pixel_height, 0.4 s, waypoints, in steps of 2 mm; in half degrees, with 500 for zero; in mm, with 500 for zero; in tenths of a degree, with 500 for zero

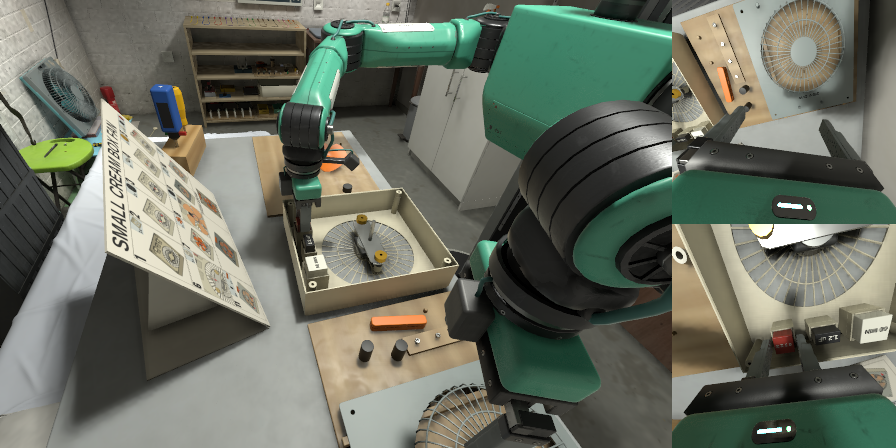R -36 435 498, 0 100 0, 27 0 -96, 37. L 148 287 123, 1 100 -1, -14 -1 -99, 110. Base. Camera 1302, 5 66 75, 100 -8 0

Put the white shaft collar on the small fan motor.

R315196450 L467372508500500500500 B500500500
